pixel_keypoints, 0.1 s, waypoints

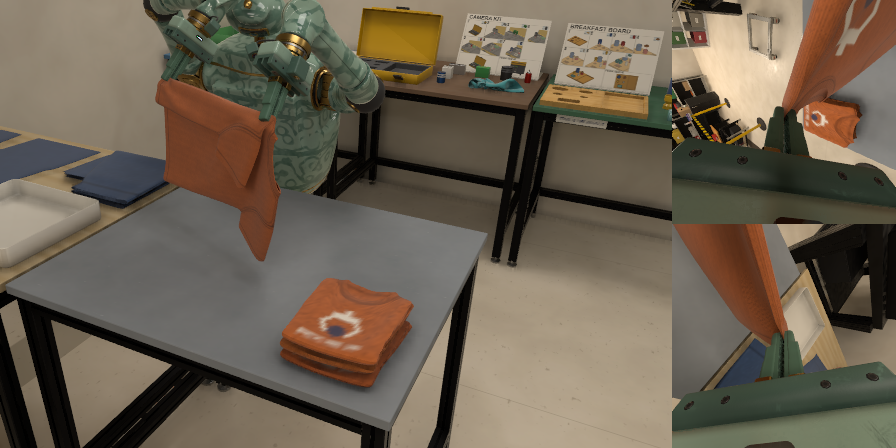R -371 -328 1333, -52 86 -2, -56 -35 -75, 3. L -122 -193 1073, -29 93 -24, 55 37 75, 4. Base. Camera 686, 3 -89 -45

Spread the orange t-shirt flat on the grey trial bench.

R345221477317289457312281459 L457259503441342484437333487 B500500500
